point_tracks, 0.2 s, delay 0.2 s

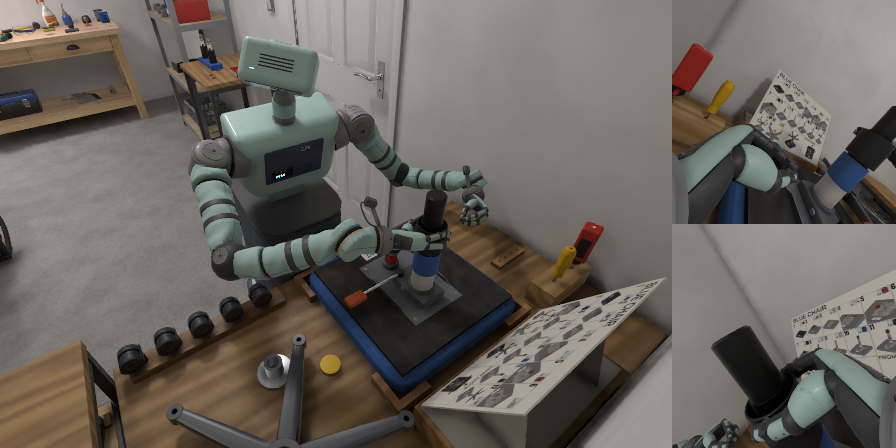R 217 10 816, 65 -30 70, 75 40 -52, 66, tips 13 0 105, 18 80 107, 4 77 105. L 372 -14 1023, -77 48 -41, -63 -48 61, 0, tips 12 -34 104, 18 -42 105, 4 -41 105. Base. Camera 839, -3 -77 -64
0: (402.5, 245.4, 0.732)
1: (413.2, 220.1, 0.839)
2: (446.5, 235.4, 0.794)
3: (0.013, 0.000, 0.105)
4: (0.018, 0.080, 0.107)
5: (0.004, 0.077, 0.105)
10: (488.5, 199.2, 1.072)
11: (460.8, 216.5, 1.029)
12: (466.7, 219.8, 1.017)
13: (0.012, -0.034, 0.104)
14: (0.018, -0.042, 0.105)
15: (0.004, -0.041, 0.105)
base: (0.000, 0.000, 0.000)

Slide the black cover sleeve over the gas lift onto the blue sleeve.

0: (401.8, 249.4, 0.739)
1: (415.7, 224.6, 0.840)
2: (442.8, 237.7, 0.803)
3: (0.013, 0.008, 0.106)
4: (0.017, 0.079, 0.107)
5: (0.004, 0.070, 0.105)
10: (488.5, 199.2, 1.072)
11: (460.8, 216.5, 1.029)
12: (466.7, 219.7, 1.017)
13: (0.013, -0.037, 0.103)
14: (0.017, -0.040, 0.104)
15: (0.003, -0.040, 0.105)
